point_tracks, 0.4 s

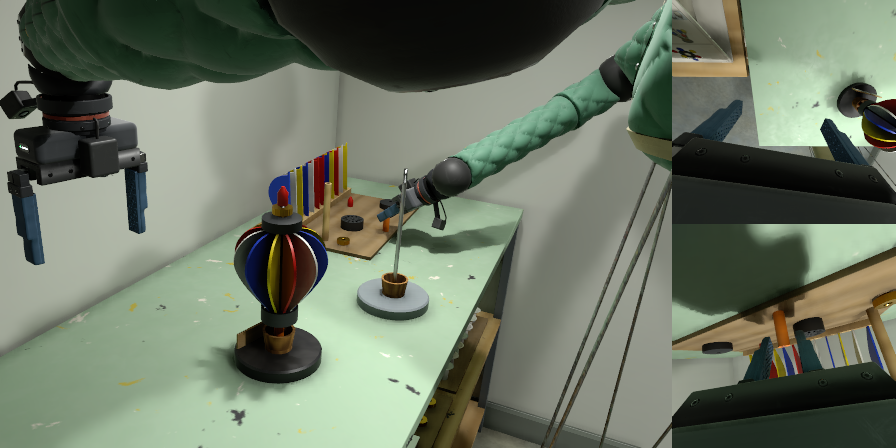R 128 -24 1479, -64 40 65, -61 24 -75, 33. L -269 12 645, -5 93 35, 61 -25 75, 110. Base. Camera 547, 6 -93 -35
0: (421.8, 192.9, 1.400)
1: (392.0, 211.2, 1.498)
2: (380.4, 216.0, 1.459)
10: (76.8, 125.3, 0.603)
11: (139.0, 219.7, 0.694)
12: (28.6, 251.7, 0.596)
base: (0.000, 0.000, 0.000)

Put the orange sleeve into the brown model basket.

0: (421.9, 192.9, 1.400)
1: (388.8, 212.5, 1.487)
2: (383.8, 214.6, 1.469)
10: (77.1, 125.0, 0.603)
11: (139.2, 219.5, 0.694)
12: (28.8, 251.4, 0.596)
